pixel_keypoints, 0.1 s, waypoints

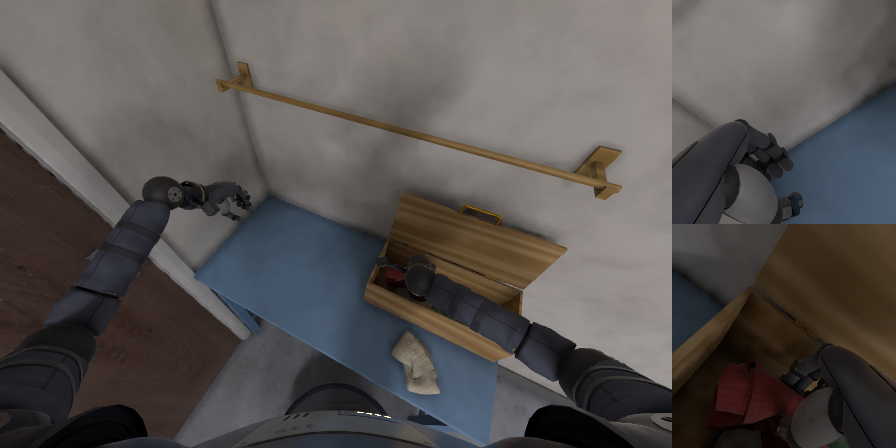R 235 168 814, 1 60 80, 45 -72 53, 13, tips 14 33 124, 21 61 125, 4 61 125, -13 57 122, -28 57 109. L -273 -35 734, 14 54 83, -45 78 -43, 24, tips 15 -27 124, 21 -66 125, 4 -66 126, -13 -66 122, -28 -69 109. Base. Head 0 52. Camera 836, 0 -61 -79

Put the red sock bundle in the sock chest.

R581550503570581508572573499t503512496i500492498m500497499r500498499l500501500 L384439500399491497411471503t500501501i500500500m500500500r500500500l500500500 B500500501
